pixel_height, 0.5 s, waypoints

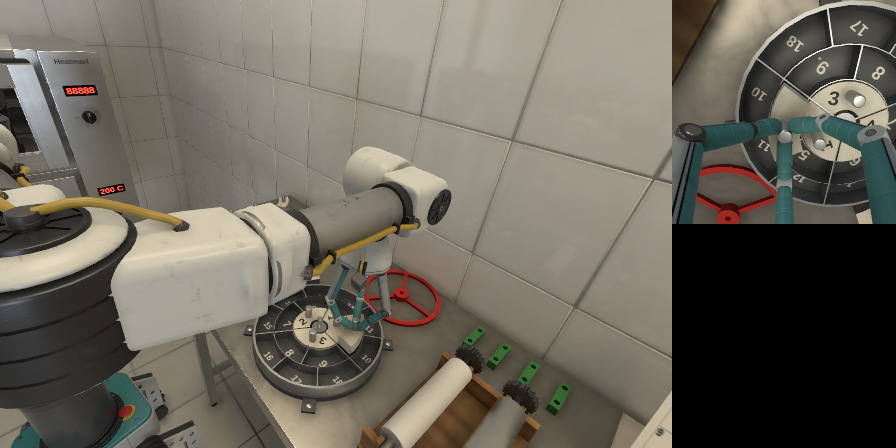R 69 463 423, 0 100 2, -74 -1 67, 9, tips 0 -9 199, 9 6 199, -11 7 199. Base. Camera 543, 4 51 86, 100 -7 0

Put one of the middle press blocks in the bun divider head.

R354324072501499500491t500509497i486493495m514492494 B500500500
